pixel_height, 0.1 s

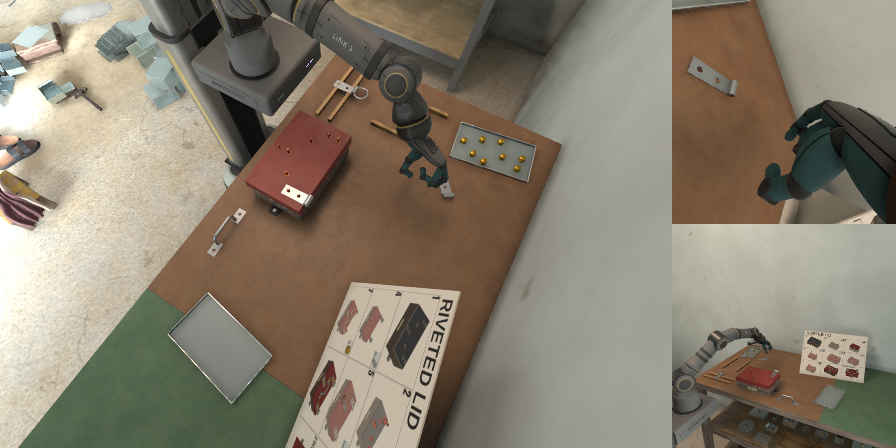R 171 599 317, -19 91 -37, 88 0 -47, 21, tips 14 16 91, 14 62 92, 5 37 62. Base. Camera 702, -1 94 35, 100 1 0

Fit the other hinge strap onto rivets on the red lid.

R438187064494460501499t499501500i500500500m500500500 B500500500
